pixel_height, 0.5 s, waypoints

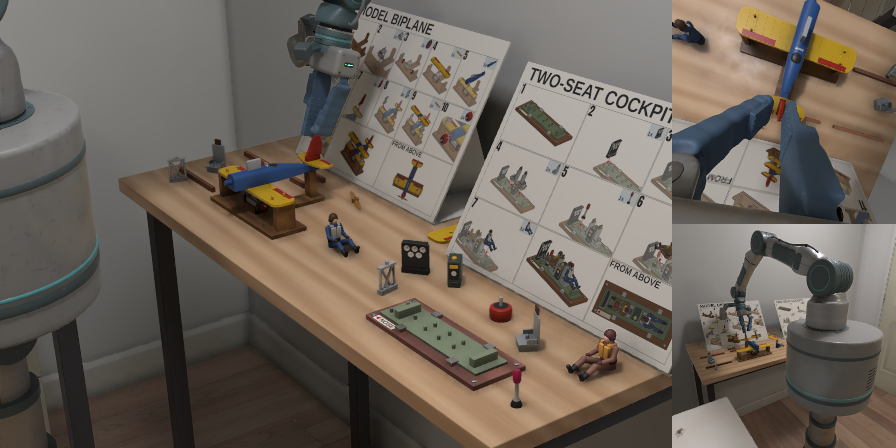R -65 600 1819, -27 95 -18, -55 1 83, 15. Base. Camera 726, -2 39 92, 100 4 0

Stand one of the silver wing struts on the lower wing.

R323130162477446503500 B500500500
